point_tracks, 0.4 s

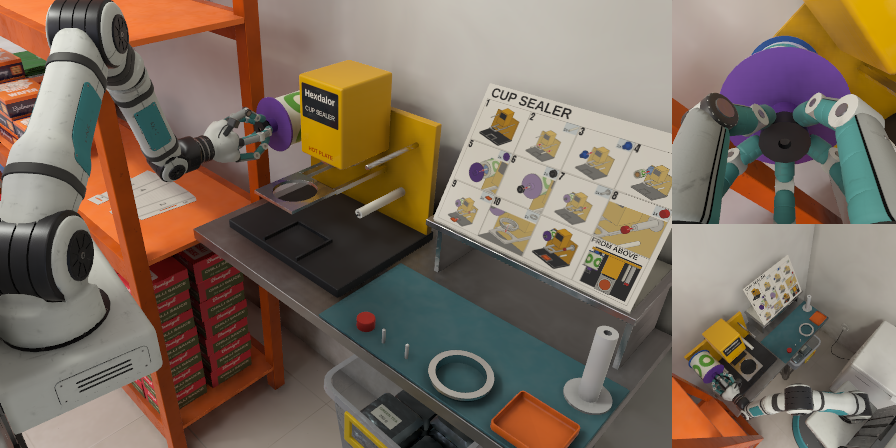R -182 -229 1430, 72 -37 58, -9 79 61, 35, tips 0 -25 146, 25 -8 146, 15 21 146, -15 21 146, -24 -7 146. Base. Camera 1619, 0 -85 -53
0: (217.5, 142.6, 1.360)
1: (259.4, 117.8, 1.413)
2: (259.2, 137.9, 1.447)
3: (0.000, -0.025, 0.146)
4: (0.025, -0.008, 0.146)
5: (0.015, 0.021, 0.146)
6: (-0.015, 0.021, 0.146)
7: (-0.024, -0.007, 0.146)
base: (0.000, 0.000, 0.000)

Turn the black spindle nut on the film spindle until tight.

0: (217.1, 142.8, 1.360)
1: (259.0, 120.0, 1.416)
2: (258.7, 135.5, 1.443)
3: (0.000, -0.026, 0.146)
4: (0.026, -0.008, 0.146)
5: (0.015, 0.021, 0.147)
6: (-0.015, 0.022, 0.146)
7: (-0.025, -0.007, 0.146)
